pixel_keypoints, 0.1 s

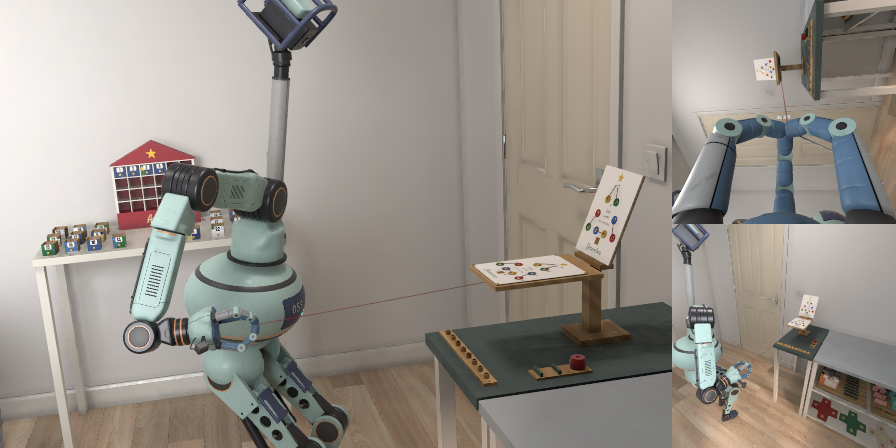R -169 215 1724, 99 -12 2, 6 66 75, 0, tips 0 -5 133, 7 4 133, -6 5 133. Base. Camera 1517, -7 -97 -24

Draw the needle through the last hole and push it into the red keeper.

R377660488432649488433657488t500504497i493496495m505496496 B500500500
